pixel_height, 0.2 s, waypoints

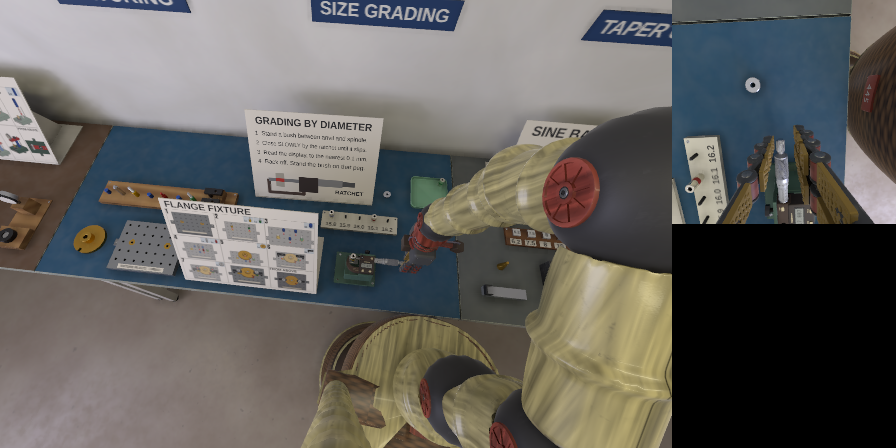R 209 831 257, -1 100 -1, -11 -1 -99, 26. Camera 941, 0 91 42, 100 0 0

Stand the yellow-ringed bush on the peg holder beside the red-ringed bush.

R394257136500500501500
